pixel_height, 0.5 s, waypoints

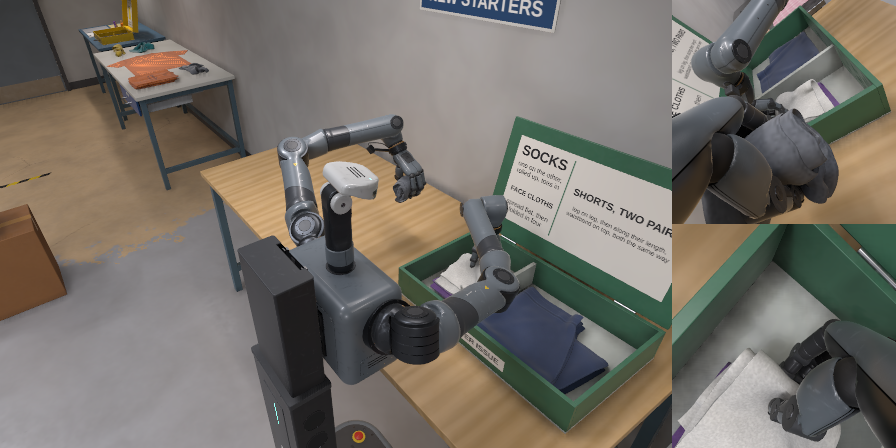R 397 1001 1199, -49 81 -32, 68 58 45, 8, tips 17 37 122, 25 60 124, 6 62 124, -14 58 121. L 194 822 1386, 1 100 0, -66 0 75, 25, tips 17 -27 123, 25 -68 124, 6 -68 124, -14 -63 121. Base. Camera 1076, -3 56 83, 100 6 0

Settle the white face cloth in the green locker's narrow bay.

R474259094500501499492t501510497i499493498m500496499r500499500 L406191254500500500499t500500500i500500500m500500500r500500500 B500500500
